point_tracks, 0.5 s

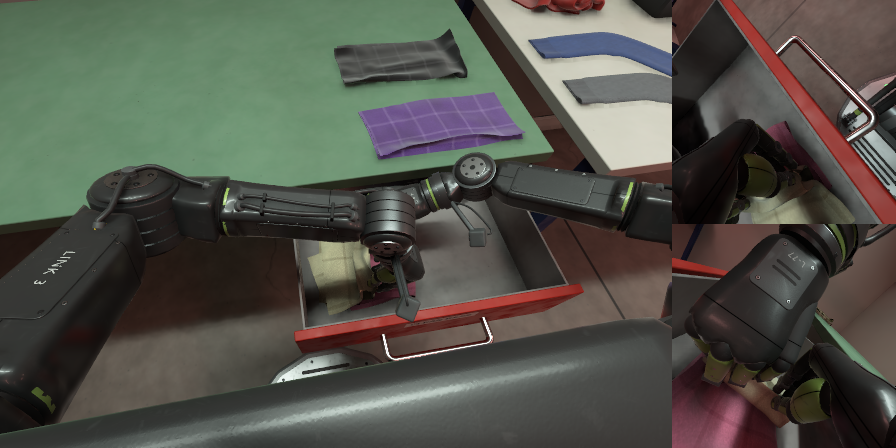R 61 25 636, -41 50 77, -90 -6 -43, 0, tips 15 36 125, 21 52 126, 3 50 126, -12 47 122, -28 49 110. L 78 108 591, -42 46 78, -89 -7 -44, 0, tips 13 -37 126, 23 -50 126, 3 -52 127, -12 -47 121, -28 -48 109. Base. Head -10 60. Camera 1292, 0 -50 -87
0: (400.5, 202.8, 0.544)
1: (370.6, 236.2, 0.641)
2: (361.8, 235.7, 0.632)
3: (0.015, 0.036, 0.125)
4: (0.021, 0.052, 0.126)
5: (0.003, 0.050, 0.126)
6: (-0.012, 0.047, 0.122)
7: (-0.028, 0.049, 0.110)
10: (418.6, 257.1, 0.497)
11: (373.0, 282.3, 0.586)
12: (382.2, 282.2, 0.595)
13: (0.013, -0.037, 0.126)
14: (0.023, -0.050, 0.126)
15: (0.003, -0.052, 0.127)
16: (-0.012, -0.047, 0.121)
17: (-0.028, -0.048, 0.109)
base: (0.000, 0.000, 0.000)
head: (-0.168, 1.047)

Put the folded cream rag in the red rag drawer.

0: (412.0, 203.6, 0.554)
1: (380.8, 236.3, 0.651)
2: (372.4, 235.8, 0.642)
3: (0.017, 0.059, 0.117)
4: (0.020, 0.040, 0.121)
5: (0.004, 0.043, 0.123)
7: (-0.028, 0.050, 0.110)
10: (430.3, 257.9, 0.507)
11: (383.6, 282.9, 0.595)
12: (392.4, 282.7, 0.604)
13: (0.016, -0.060, 0.118)
14: (0.020, -0.038, 0.121)
15: (0.005, -0.045, 0.123)
16: (-0.013, -0.047, 0.121)
